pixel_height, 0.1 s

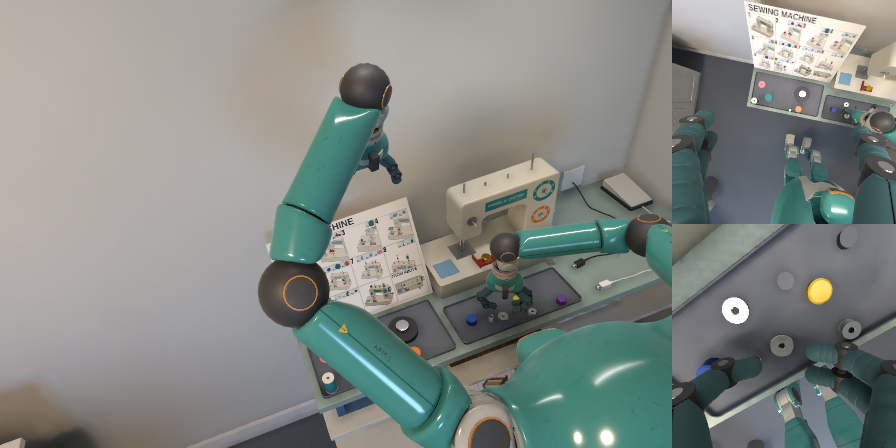R 278 1095 819, 5 100 -1, 98 -5 -22, 37, tips 0 -28 130, 12 26 131, -12 26 131. L -44 535 689, -14 96 24, 90 3 44, 126, tips 0 75 145, 12 -74 147, -12 -74 147. Base. Camera 1136, -11 65 75, 99 17 0

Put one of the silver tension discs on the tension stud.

R503312021500500500499t500500500i500500500m500500500 L360191601
